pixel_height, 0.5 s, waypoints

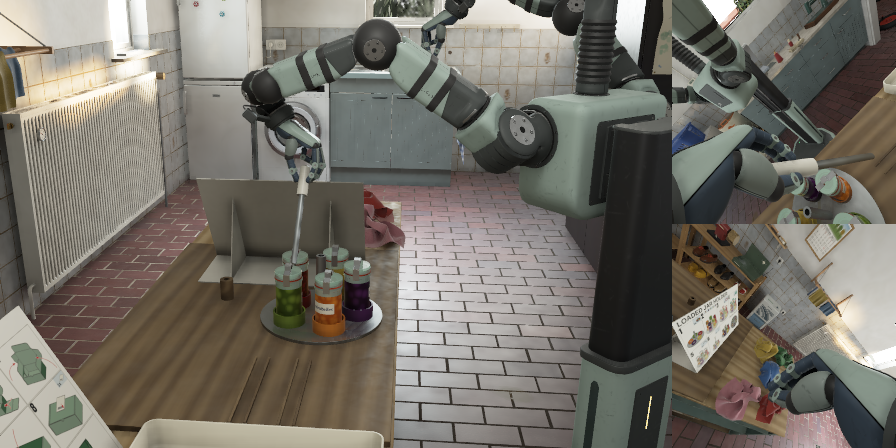R 252 155 1879, 0 100 0, -92 0 40, 0, tips 13 35 104, 20 42 105, 5 42 106, -8 35 51. L -65 355 1381, -2 99 -13, -99 0 14, 13, tips 12 -26 104, 19 -51 105, 5 -53 105, -9 -36 47. Base. Camera 720, 0 31 95, 100 0 0

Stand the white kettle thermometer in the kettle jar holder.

R432054566t501504499i499498500m500498499r500500500 L313168368539505493487t501487496i499507498m500507498r500500500 B500500500
